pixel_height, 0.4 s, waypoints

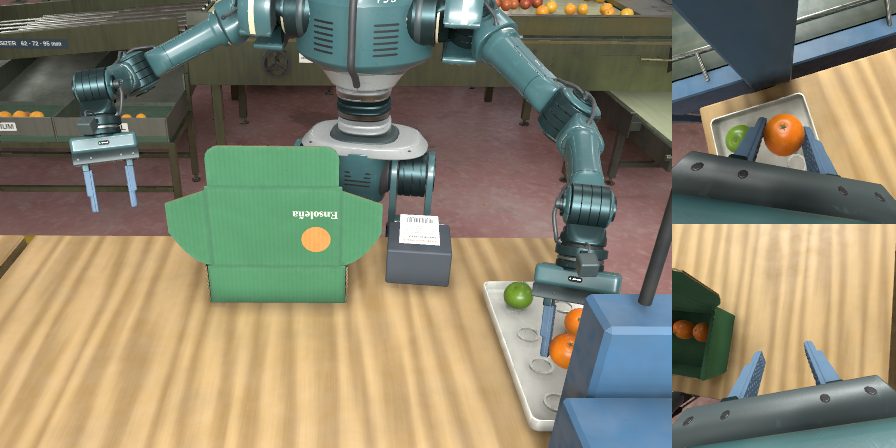R -394 530 1006, 15 90 -42, -94 0 -33, 55. L 334 597 690, -11 89 -45, -87 13 48, 48. Base. Camera 692, 0 49 87, 100 -1 0

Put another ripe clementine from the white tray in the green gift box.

R114202162 L570334124500500500498
